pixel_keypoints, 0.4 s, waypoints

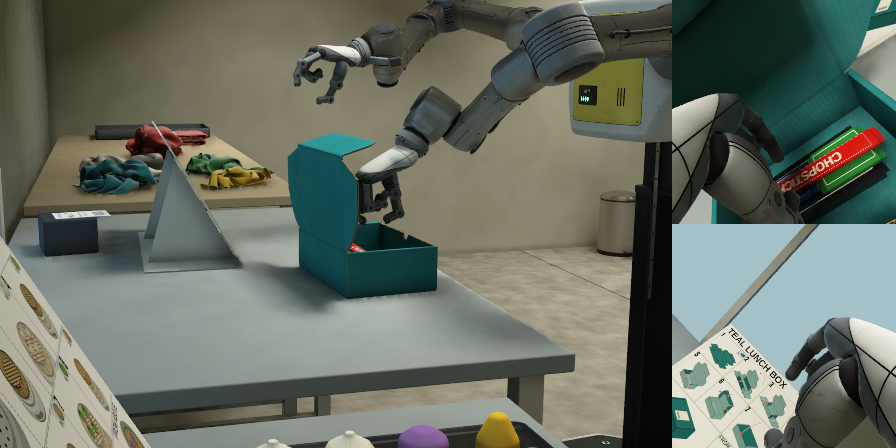R -60 -288 1979, -53 85 -6, -67 -46 -57, 35, tips 14 15 125, 16 86 127, 7 47 80, -10 43 71. L 72 -3 1678, 0 98 18, 94 -6 35, 19, tips 16 -26 122, 17 -75 123, 7 -47 80, -11 -43 71. Base. Camera 1182, 0 -98 -18

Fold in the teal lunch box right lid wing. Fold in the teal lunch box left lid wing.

R501235500481315501462292499t500499500i500500500m500500500r500500500 L539398501550492501528494500t500501500i500500500m500500500r500500500 B500500500
